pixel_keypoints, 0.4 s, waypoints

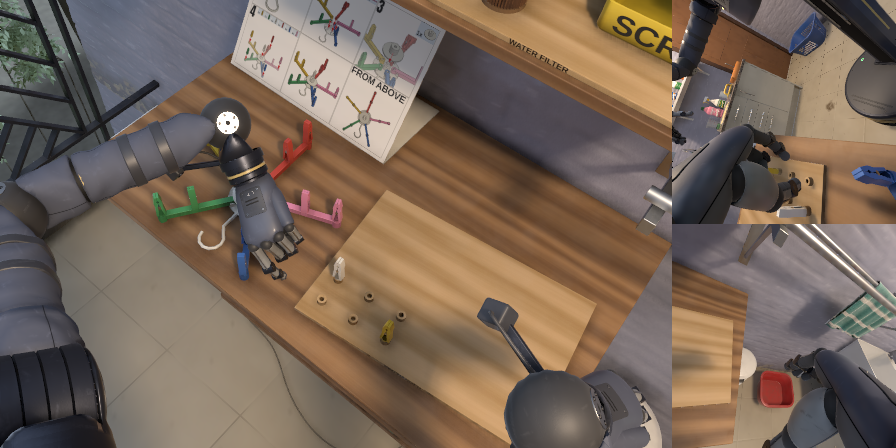R 250 214 682, -4 56 83, 91 -31 26, 96, tips 15 -12 123, 21 106 124, 4 106 125, -13 107 122, -28 104 102. L -84 48 981, 38 54 75, -13 -77 62, 6, tips 21 -37 125, 21 -80 126, 6 -37 71, -10 -40 66, -21 -39 60. Camera 957, 4 -56 -83

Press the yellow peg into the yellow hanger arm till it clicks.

R772737500683826500770763500 L456535464486568477493583482t500500500i500501499m500500500r500501501l500500500
